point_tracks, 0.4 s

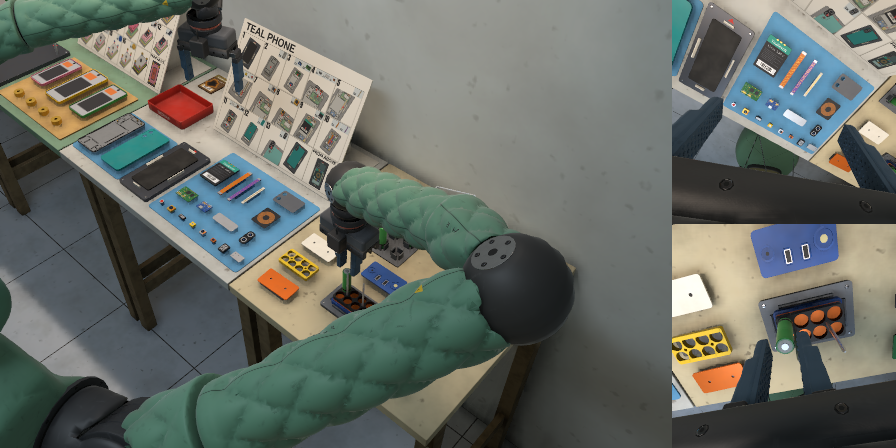R 25 80 1302, 0 70 71, 74 48 -48, 25. L -261 -309 1416, 0 71 71, 93 26 -26, 110. Camera 1882, 0 -70 -71
0: (348.4, 220.7, 1.216)
1: (339.1, 258.0, 1.312)
2: (356.0, 269.6, 1.291)
10: (205.1, 27.1, 1.331)
11: (239.9, 84.8, 1.399)
12: (186.2, 72.3, 1.433)

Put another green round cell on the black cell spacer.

0: (363.7, 195.7, 1.247)
1: (353.0, 233.5, 1.344)
2: (371.0, 245.3, 1.321)
10: (204.6, 27.0, 1.331)
11: (239.5, 84.7, 1.399)
12: (185.9, 72.2, 1.433)
